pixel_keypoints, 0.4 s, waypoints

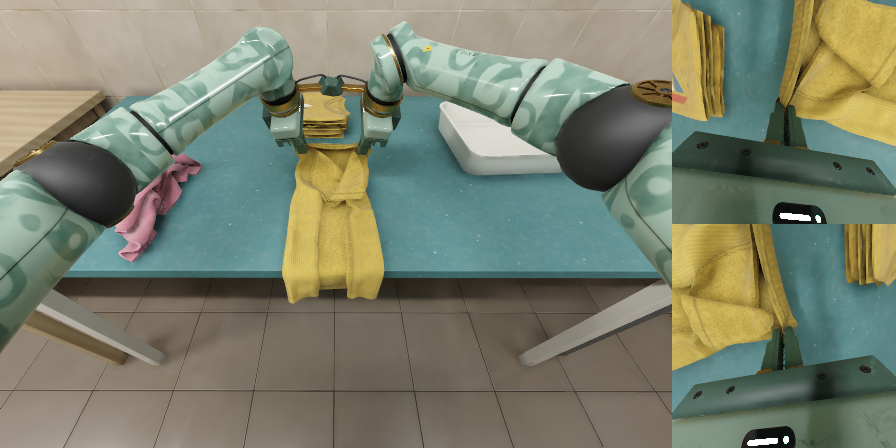R 61 -173 588, -14 36 92, 0 -93 37, 4. L -77 -174 586, 14 35 93, 0 93 -36, 4. Base. Head 0 49. Camera 417, 0 -66 -75

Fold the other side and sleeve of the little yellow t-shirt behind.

R542322500526389502526379498 L448321499465387502465378498 B526500500 E500500
